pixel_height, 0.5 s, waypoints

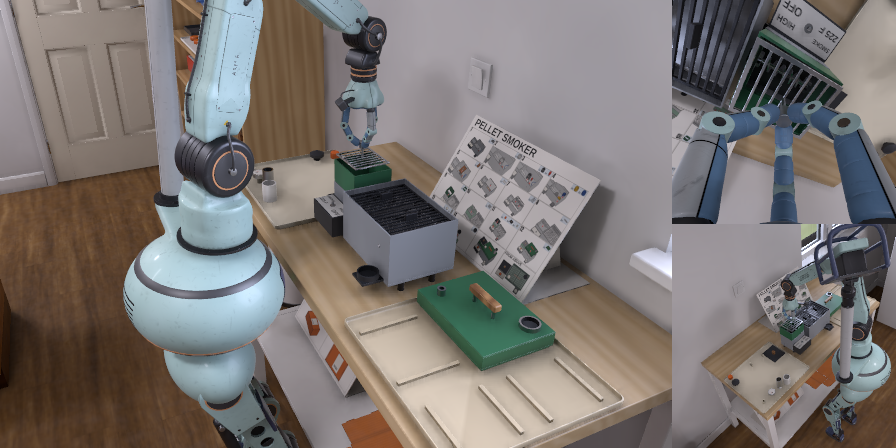R 60 542 1346, 0 100 1, -41 -1 91, 9, tips 0 -13 146, 11 6 146, -11 6 146. Base. Camera 786, 0 50 87, 100 1 0

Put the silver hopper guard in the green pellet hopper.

R363144232501500492500t500519489i474486482m526488482 B500500500
